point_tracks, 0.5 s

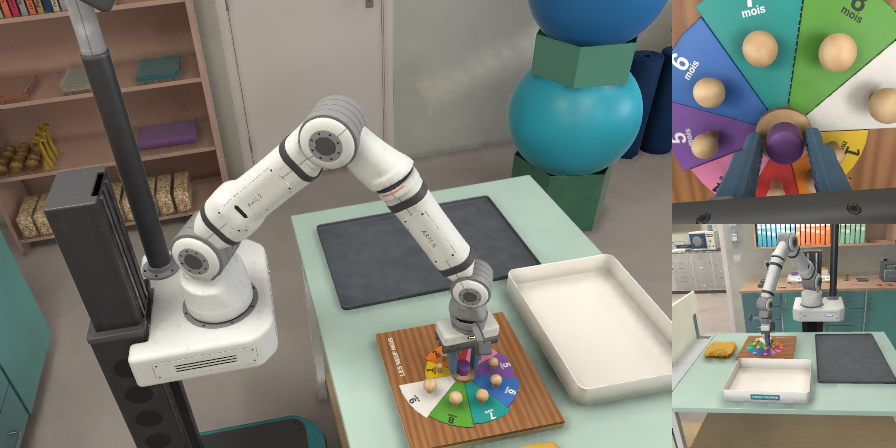R 258 286 1196, 6 81 59, -98 17 -14, 36. Base. Camera 1005, -6 -80 -59
0: (466.8, 322.2, 1.126)
1: (475.3, 361.2, 1.200)
2: (449.4, 366.8, 1.193)
base: (0.000, 0.000, 0.000)

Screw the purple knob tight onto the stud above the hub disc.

0: (467.2, 322.6, 1.125)
1: (463.1, 353.8, 1.218)
2: (462.0, 375.0, 1.175)
